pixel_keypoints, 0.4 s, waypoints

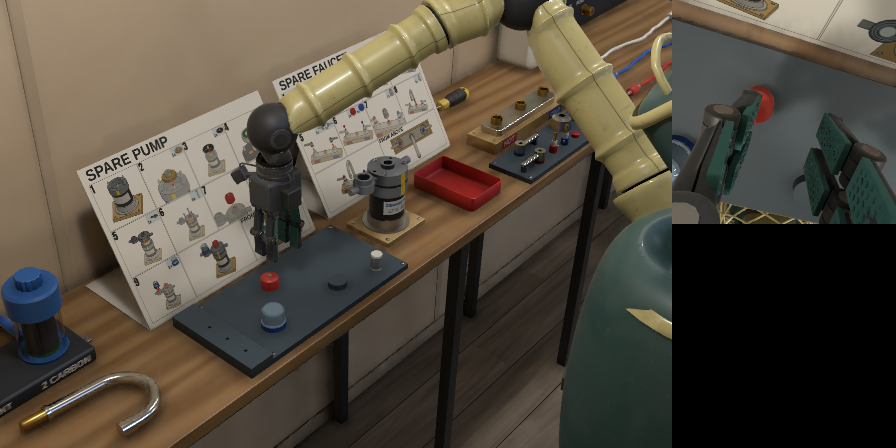R -105 33 1677, 1 83 56, 67 -41 61, 45. Camera 1910, 0 -83 -55

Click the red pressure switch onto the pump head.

R430463494420559494445535495
